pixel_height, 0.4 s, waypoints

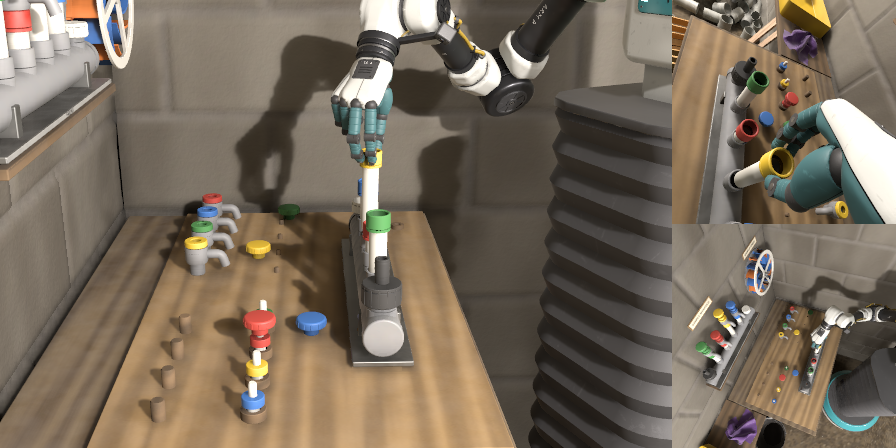R 52 321 1243, 1 100 -1, -40 -1 -92, 25, tips 15 26 124, 24 65 126, 6 66 125, -10 43 56, -22 42 51. Base. Camera 552, 0 33 94, 100 0 0

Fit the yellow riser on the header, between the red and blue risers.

R370156223499500499485t502521494i498487496m500492498r500500500l500500500 B500500500
